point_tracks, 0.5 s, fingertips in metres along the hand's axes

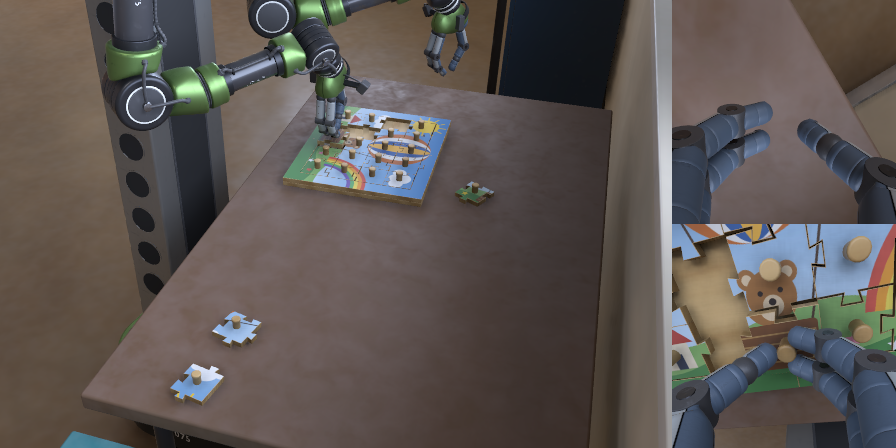R -5 -205 1677, 4 78 63, -39 59 -70, 7, tips 0 -13 145, 12 12 147, -12 10 147. L 258 -370 1861, 0 82 58, 85 -31 43, 18, tips 0 19 146, 12 -17 147, -12 -17 147. Base. Camera 852, 0 -82 -58
0: (330.5, 75.4, 1.602)
1: (335.2, 122.9, 1.687)
2: (330.2, 129.4, 1.668)
3 thumb: (0.000, -0.013, 0.145)
4 index: (0.012, 0.012, 0.147)
5 middle: (-0.012, 0.010, 0.147)
10: (449.3, 15.5, 1.792)
11: (451.5, 63.3, 1.869)
12: (438.6, 66.9, 1.852)
13 thumb: (0.000, 0.019, 0.146)
14 index: (0.012, -0.017, 0.147)
15 middle: (-0.012, -0.017, 0.147)
base: (0.000, 0.000, 0.000)

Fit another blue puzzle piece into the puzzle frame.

0: (330.4, 79.3, 1.607)
1: (335.2, 126.5, 1.692)
2: (330.4, 132.8, 1.673)
4 index: (0.012, 0.011, 0.147)
5 middle: (-0.012, 0.009, 0.147)
10: (449.4, 15.6, 1.792)
11: (451.6, 63.3, 1.869)
12: (438.7, 66.9, 1.853)
14 index: (0.012, -0.017, 0.146)
15 middle: (-0.012, -0.018, 0.147)
